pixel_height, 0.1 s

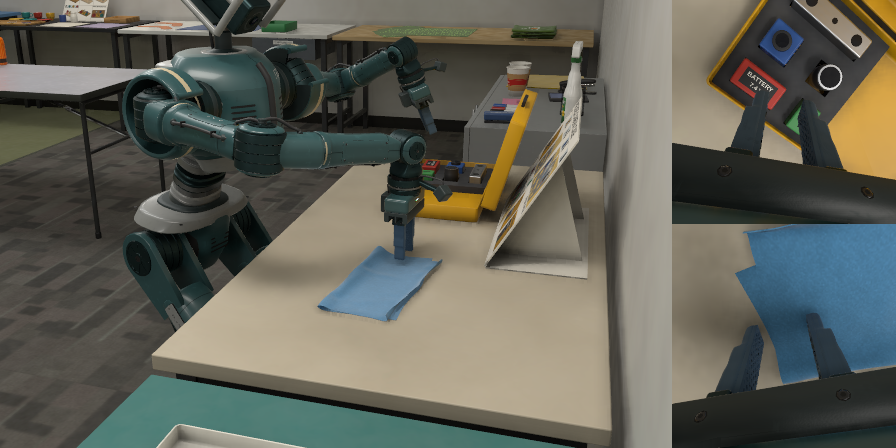R 130 574 1412, 0 100 0, -40 0 -92, 40. L 239 451 1943, 37 93 4, 13 -1 -99, 28. Base. Camera 598, 0 35 94, 100 1 0

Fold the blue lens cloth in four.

R403254011500500500500 L429126147500500500500 B500500500
